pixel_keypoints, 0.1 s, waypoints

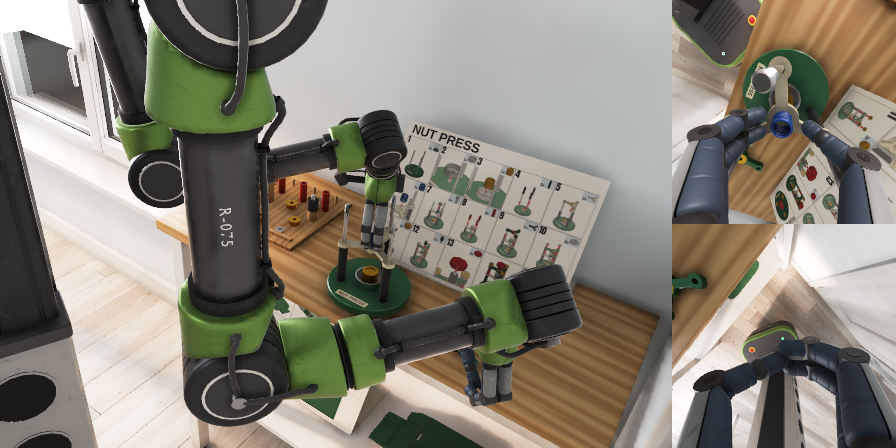R 198 237 854, -6 83 55, 26 55 -80, 0, tips 0 -4 128, 12 3 131, -12 5 130. L 75 21 1143, -6 86 51, 23 -49 84, 39, tips 0 28 145, 12 -27 147, -12 -27 147. Base. Camera 770, 7 -84 -55

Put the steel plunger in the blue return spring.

R654653501633739500639755500t500501500i500499500m500499500 L547394474542473474538493478t500500500i500500500m500500500
